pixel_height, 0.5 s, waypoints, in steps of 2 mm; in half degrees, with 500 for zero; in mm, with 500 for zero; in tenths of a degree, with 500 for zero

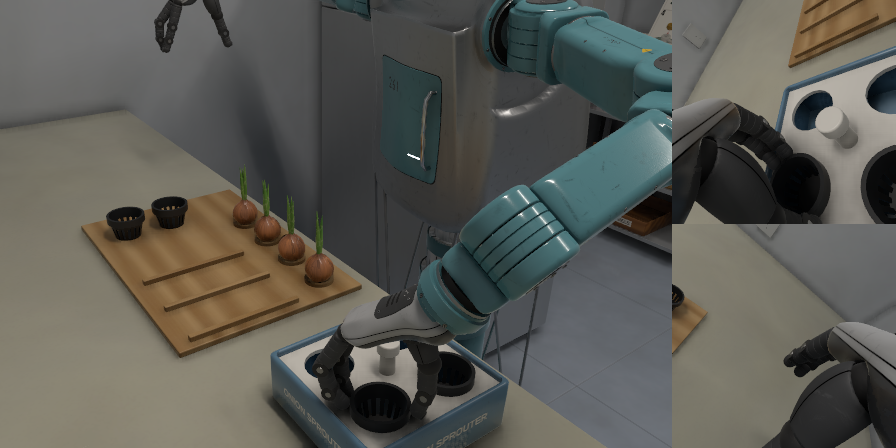R -260 231 1226, 0 100 0, -91 0 -42, 96, tips 15 -12 123, 21 106 124, 4 106 125. L 46 423 477, 0 100 0, 95 0 -30, 57, tips 15 -10 124, 22 -82 126, 4 -82 125. Base. Camera 1345, 0 44 90, 100 -1 0

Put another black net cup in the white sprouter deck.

L365352479500499500508t500503500i500496500m500494500 B500500500
